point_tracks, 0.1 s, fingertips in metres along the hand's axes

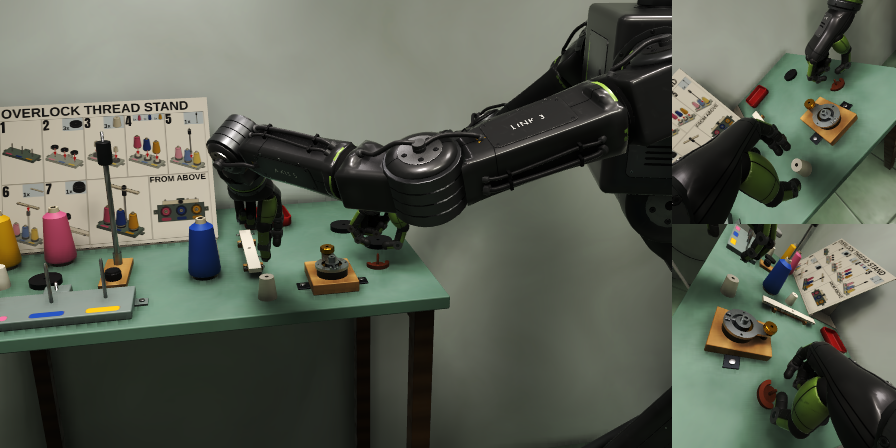R 75 46 1333, -7 93 36, -96 -17 25, 10, tips 17 29 106, 18 65 108, 7 44 74, -10 40 66, -22 39 60. L -109 35 1166, 3 94 35, -8 35 -93, 41, tips 15 -19 124, 23 -75 125, 6 -75 126, -10 -40 66, -21 -39 59. Base. Camera 1332, -1 -94 -34
0: (381.3, 186.4, 1.289)
1: (383.4, 249.5, 1.329)
2: (367.5, 246.6, 1.337)
3 thumb: (0.017, 0.029, 0.106)
4 index: (0.018, 0.065, 0.108)
5 middle: (0.007, 0.044, 0.074)
6 ring: (-0.010, 0.040, 0.066)
7 little: (-0.022, 0.039, 0.060)
10: (263.0, 173.2, 1.124)
11: (264.3, 252.1, 1.137)
12: (270.8, 237.5, 1.194)
13 thumb: (0.015, -0.019, 0.124)
14 index: (0.023, -0.075, 0.125)
15 middle: (0.006, -0.075, 0.126)
16 ring: (-0.010, -0.040, 0.066)
17 little: (-0.021, -0.039, 0.059)
base: (0.000, 0.000, 0.000)

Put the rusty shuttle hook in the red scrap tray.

0: (380.6, 196.2, 1.295)
1: (382.7, 258.7, 1.335)
2: (366.8, 255.8, 1.342)
4 index: (0.018, 0.065, 0.107)
5 middle: (0.007, 0.044, 0.073)
7 little: (-0.021, 0.039, 0.059)
10: (263.1, 173.1, 1.124)
11: (264.4, 251.9, 1.137)
12: (270.9, 237.5, 1.195)
14 index: (0.023, -0.074, 0.125)
15 middle: (0.006, -0.076, 0.125)
16 ring: (-0.010, -0.040, 0.065)
17 little: (-0.021, -0.039, 0.058)
